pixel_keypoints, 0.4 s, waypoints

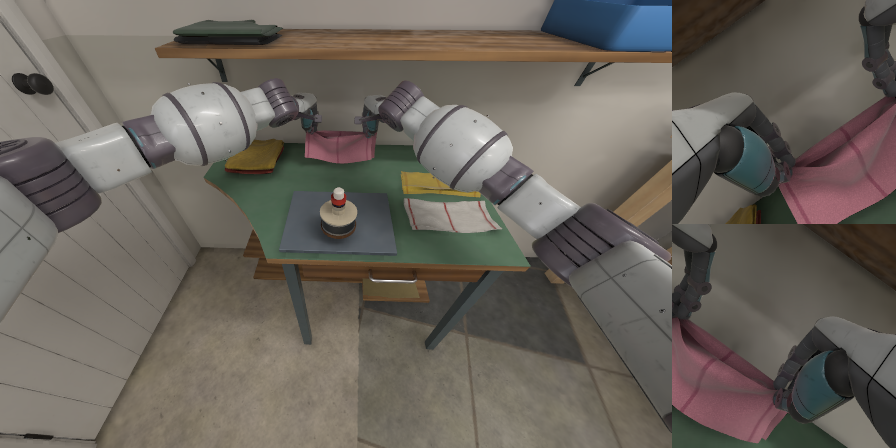R 110 -310 812, -5 32 95, -10 -94 31, 0, tips 23 50 152, 30 69 154, 6 72 153. L -84 -322 821, 8 32 95, -18 94 -30, 0, tips 21 -55 151, 30 -66 154, 6 -68 153. Base. Head 2 46. Camera 1240, 0 -70 -72

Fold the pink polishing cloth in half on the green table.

R540313485532357490532353486t501519492i499487495m500495498 L466310485474356489475348488t503486494i499512495m500505498 B500500500
